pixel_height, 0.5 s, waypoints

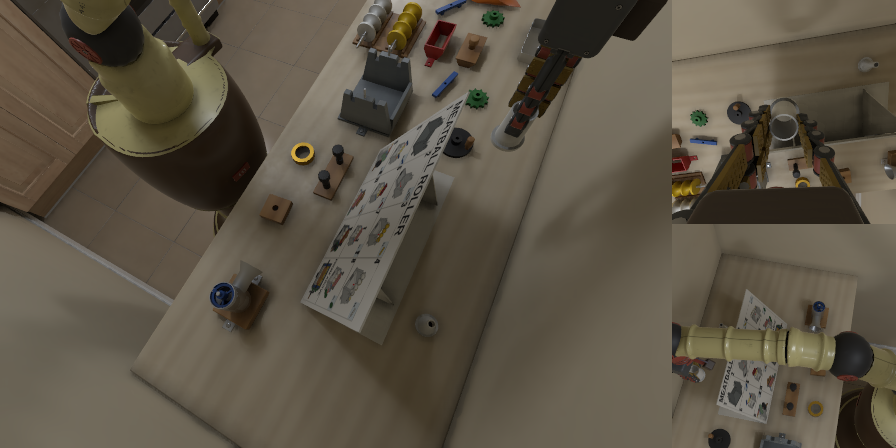R 210 357 280, 3 100 -1, -55 0 -84, 31. Base. Camera 698, -9 93 35, 99 10 0

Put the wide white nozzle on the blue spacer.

R434132376501520501469 B500500500
